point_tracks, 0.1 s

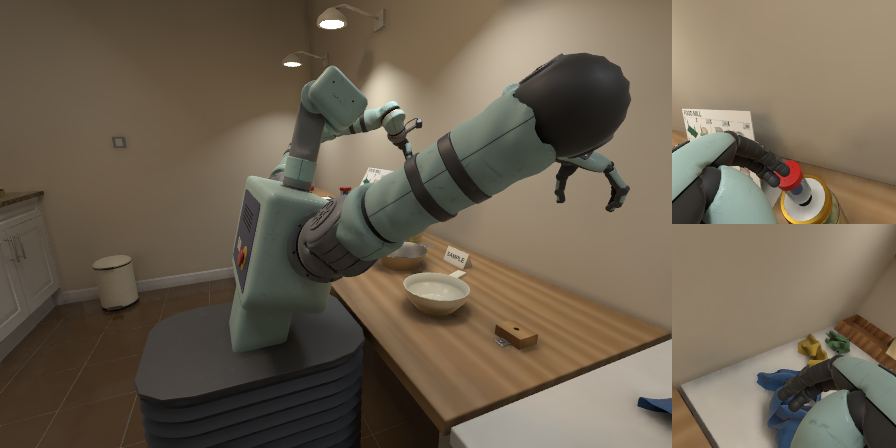R 444 -42 561, 28 85 45, 65 18 -74, 60, tips 12 3 104, 18 75 106, 3 75 105. L 270 -211 1132, 33 93 16, -24 25 -94, 60, tips 13 -3 105, 18 -75 105, 4 -75 105. Base. Camera 1210, -2 -97 -25
0: (590.5, 133.4, 0.507)
1: (558.4, 196.5, 0.591)
2: (613.9, 202.1, 0.532)
3: (0.012, 0.003, 0.104)
4: (0.018, 0.075, 0.106)
5: (0.003, 0.075, 0.105)
10: (400.4, 131.6, 1.112)
11: (410.2, 165.1, 1.095)
12: (410.5, 163.4, 1.170)
13: (0.013, -0.003, 0.105)
14: (0.018, -0.075, 0.105)
15: (0.004, -0.075, 0.105)
base: (0.000, 0.000, 0.000)

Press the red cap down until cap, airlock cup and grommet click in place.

done
